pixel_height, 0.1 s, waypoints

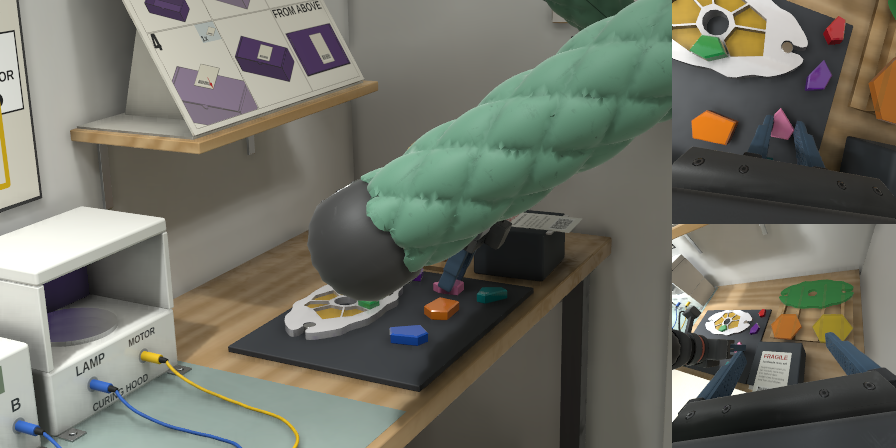R 300 390 1699, -80 59 5, 15 11 98, 110. L 146 548 1526, -35 92 18, 45 0 89, 30. Camera 578, -1 29 96, 100 4 0

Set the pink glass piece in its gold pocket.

R539139188500500500500 L450267045499499499471
